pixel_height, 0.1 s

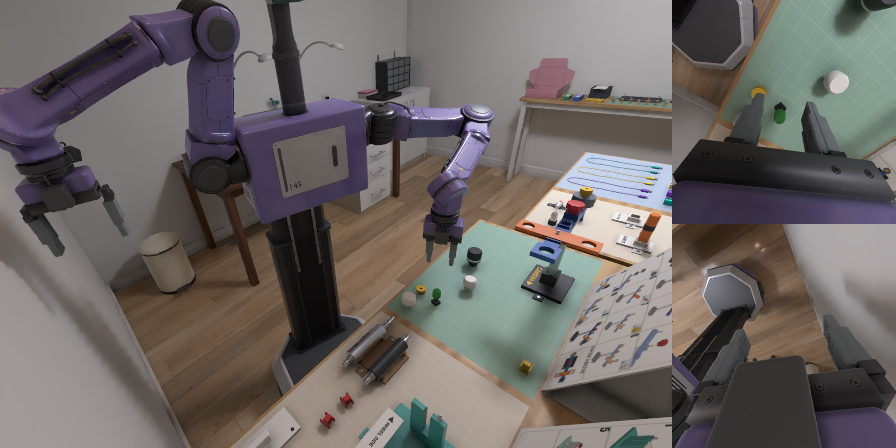R -478 285 476, 0 100 0, -88 0 -48, 94. L 233 565 682, 0 100 1, 93 0 -37, 48. Base. Camera 682, -5 53 85, 100 10 0

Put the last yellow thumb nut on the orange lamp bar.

R090236397 L424272076499462501500
